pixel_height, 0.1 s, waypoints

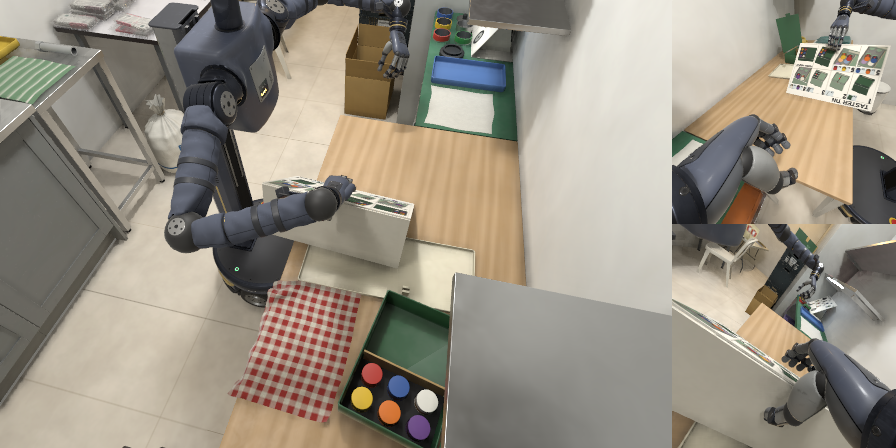R -6 812 669, 6 98 21, 29 -22 93, 74, tips 15 2 124, 21 91 126, 4 91 125, -13 91 122, -28 93 108. L 174 800 1279, -45 86 -23, -45 0 89, 31, tips 15 -24 124, 21 -69 126, 4 -69 125, -12 -70 122, -28 -72 109. Base. Camera 1002, 0 81 59, 100 0 0

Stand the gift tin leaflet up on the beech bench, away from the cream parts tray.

R332201189500500500499t500500500i500500500m500499500r500500500l500500500 L383070202500500500501t500500499i500500500m500500500r500500500l500500500 B500500500
